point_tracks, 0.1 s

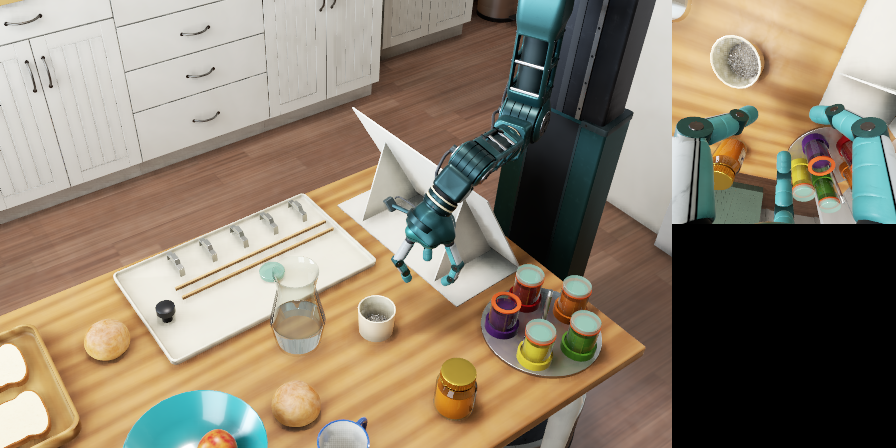R 175 88 1447, 1 76 65, 92 -26 29, 65, tips 0 -41 152, 35 20 152, -36 21 152. Base. Camera 1155, 0 -76 -65
0: (430.2, 221.3, 1.369)
1: (406.0, 274.8, 1.434)
2: (445.3, 262.7, 1.459)
3: (0.000, -0.041, 0.152)
4: (0.035, 0.020, 0.152)
5: (-0.036, 0.021, 0.152)
base: (0.000, 0.000, 0.000)

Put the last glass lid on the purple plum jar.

0: (402.0, 214.7, 1.386)
1: (378.3, 267.0, 1.453)
2: (418.6, 256.9, 1.474)
